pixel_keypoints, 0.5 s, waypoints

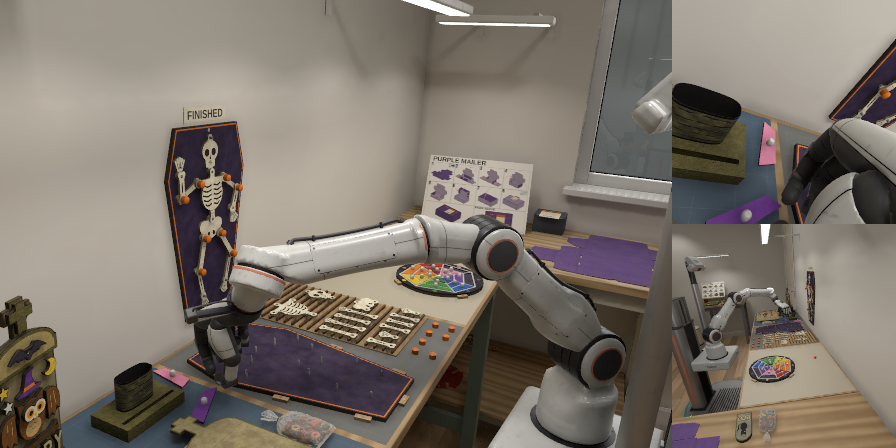R -224 292 1073, -4 96 28, -58 -25 78, 7, tips 24 46 155, 25 88 157, 9 62 105, -14 57 94, -30 55 84. Base. Camera 641, 5 -96 -28

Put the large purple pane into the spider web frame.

R375663500378753502373744497t500500500i500500500m500500500r500500500l500500500 B500500500
